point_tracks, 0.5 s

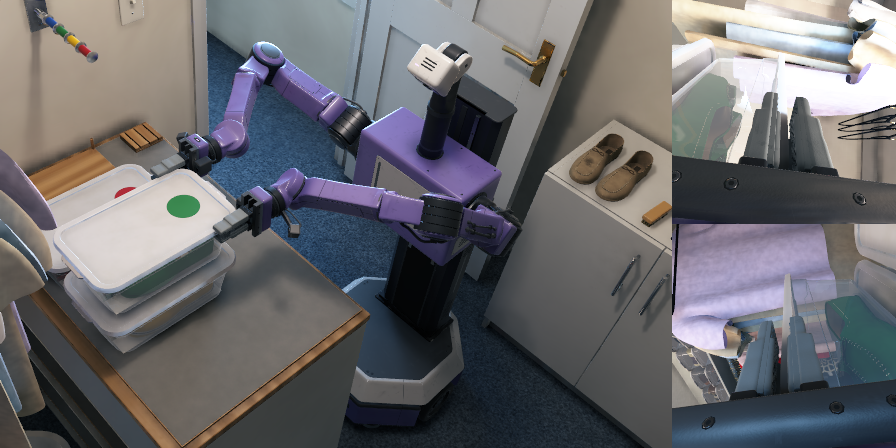R -394 -108 1622, -70 45 -56, -12 70 71, 13. L -240 17 1526, -69 46 -55, 11 -69 -71, 13. Base. Camera 2204, 11 -69 -72
0: (200.8, 152.9, 1.689)
1: (157.2, 168.7, 1.610)
2: (157.9, 179.6, 1.633)
10: (263.3, 205.6, 1.592)
11: (220.2, 225.7, 1.514)
12: (220.2, 236.6, 1.537)
base: (0.000, 0.000, 0.000)

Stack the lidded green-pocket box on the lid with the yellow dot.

0: (200.3, 154.5, 1.692)
1: (156.6, 171.8, 1.617)
2: (157.0, 178.5, 1.631)
10: (263.4, 206.9, 1.596)
11: (220.2, 228.6, 1.522)
12: (220.1, 235.1, 1.536)
base: (0.000, 0.000, 0.001)
